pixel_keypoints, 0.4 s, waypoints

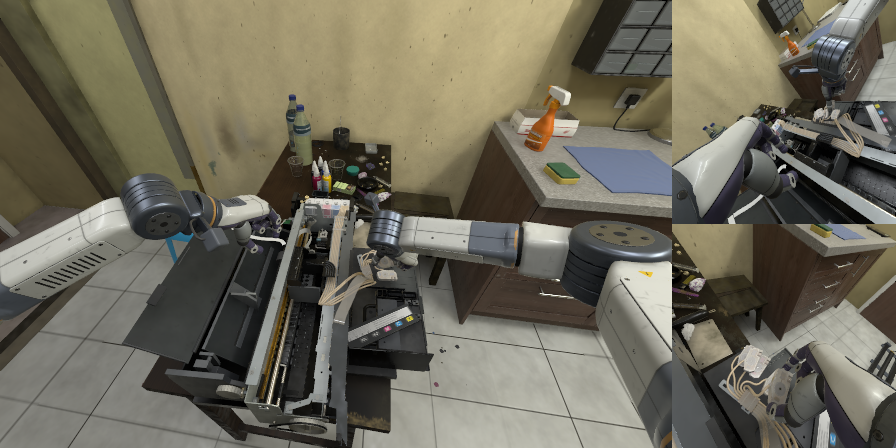R 137 98 746, -28 54 79, 91 -11 39, 34, tips 16 13 124, 15 80 126, 6 45 63, -10 42 56, -22 42 51. L -142 34 570, 16 62 76, -63 66 -40, 17, tips 15 -24 124, 15 -69 125, 6 -43 74, -10 -40 66, -21 -39 60. Base. Camera 1450, 0 -74 -68

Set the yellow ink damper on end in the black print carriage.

R584515493546546481554537488t500521496i502479496m500500500r499501500l500500500 L448453554469513558483497534t500500500i500500500m500500500r500500500l500500500 B500500500
